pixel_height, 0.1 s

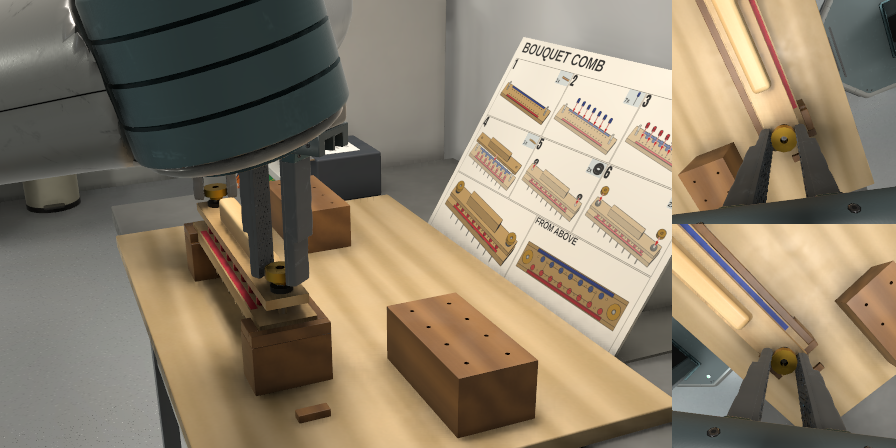R -62 309 717, 0 100 0, 85 0 -53, 28. L -156 310 967, 0 100 0, -99 0 -12, 27. Camera 441, -1 35 94, 100 3 0

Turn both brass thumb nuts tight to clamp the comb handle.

R279265132500522499472 L214186131500523500473
